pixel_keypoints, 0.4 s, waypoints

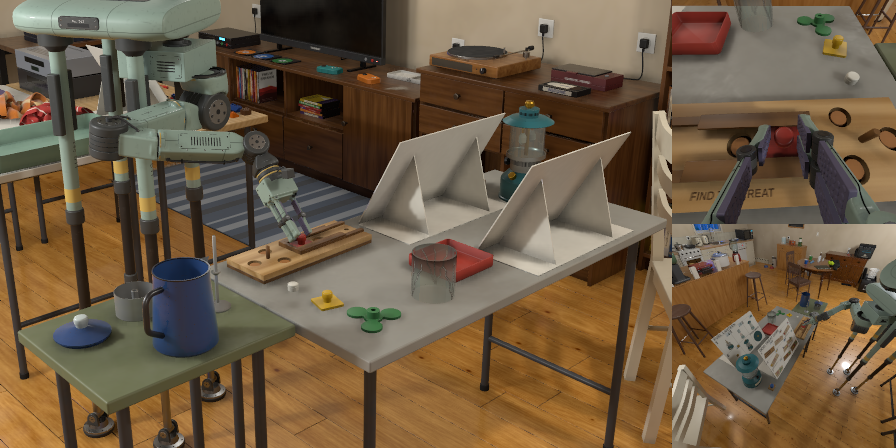R -91 15 2283, 47 85 -24, -75 24 -61, 31. Base. Camera 920, 0 -93 -37

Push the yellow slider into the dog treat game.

R442437497473493498453502495 B500500500
